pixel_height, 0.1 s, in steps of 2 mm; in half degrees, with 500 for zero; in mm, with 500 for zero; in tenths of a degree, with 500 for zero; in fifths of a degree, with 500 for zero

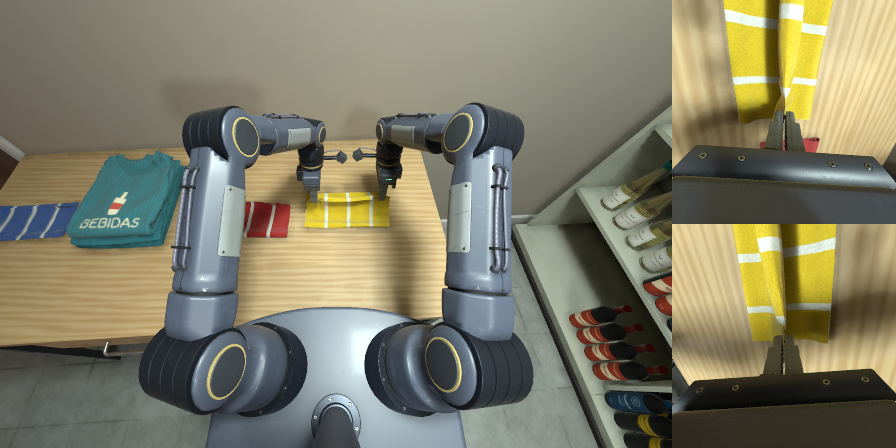R 147 718 511, 0 97 -25, 0 25 97, 2. L -70 718 503, 0 97 -24, 0 -24 -97, 2. Base. Head 0 60. Camera 1592, 0 87 49, 100 0 0

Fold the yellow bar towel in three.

R380194428497500500498 L314196427497500500498 B500500500 E500500
